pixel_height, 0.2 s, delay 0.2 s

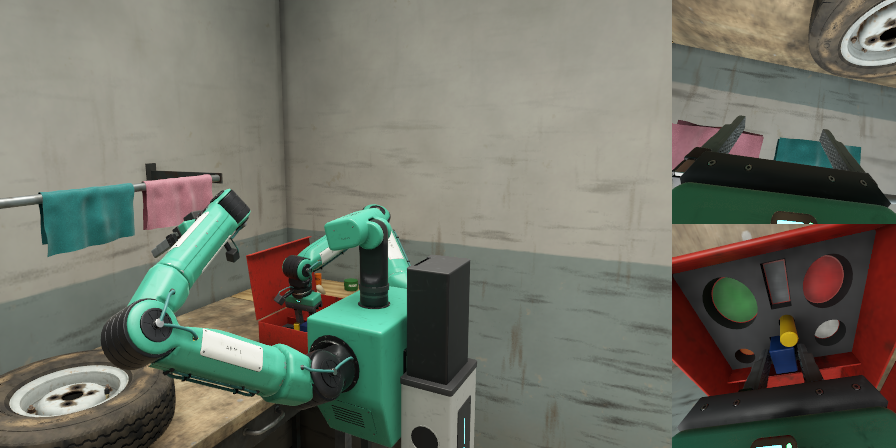R -100 613 1589, 11 98 17, -85 0 53, 39. L -392 272 1251, -73 50 46, -53 1 -85, 110. Base. Camera 656, 0 17 98, 100 2 0

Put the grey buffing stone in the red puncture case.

R306322058499500501500 L176246384 B500500500
